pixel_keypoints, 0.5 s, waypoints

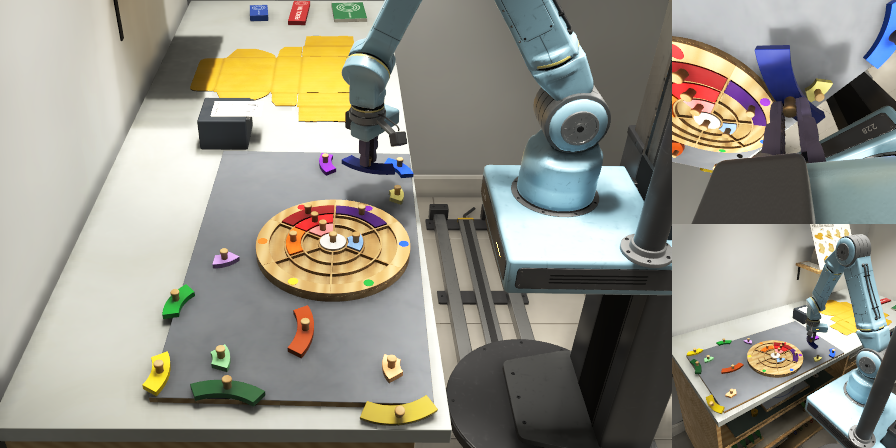R 60 -128 1461, 0 81 58, 65 -44 62, 12. Base. Camera 859, 0 -81 -58

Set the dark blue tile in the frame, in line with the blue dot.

R545353447544441451541433449
